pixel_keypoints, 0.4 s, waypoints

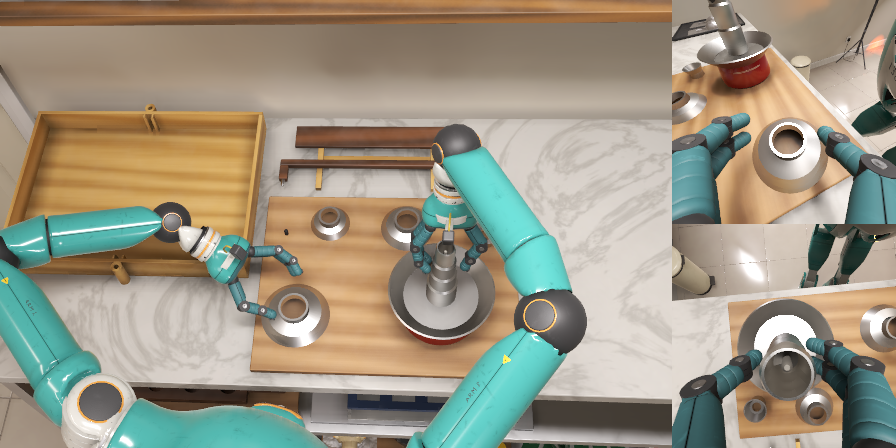R 186 65 1358, 2 76 65, -99 -6 10, 47, tips 0 -33 145, 12 32 147, -12 31 147. L -100 122 1465, 81 53 25, -46 84 -29, 74, tips 0 46 145, 12 -45 146, -12 -45 146. Base. Camera 2282, -7 -50 -86

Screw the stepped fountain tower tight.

R591484496621535510593577489t500500501i500500500m500500500 L389547500431633499458563500t500500500i500500500m500500500
